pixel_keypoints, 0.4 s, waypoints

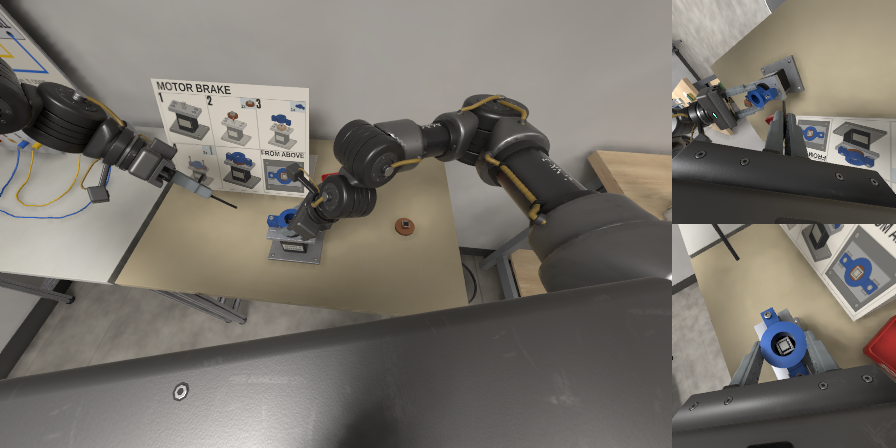R -103 -8 563, -59 18 79, 40 -79 47, 56. L -272 -67 494, 60 41 68, -60 -33 73, 5. Base. Head -8 59. Camera 1467, 0 -51 -86

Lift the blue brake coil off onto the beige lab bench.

R498456427458496441472462437 L301397499367449494370452504 B500500500
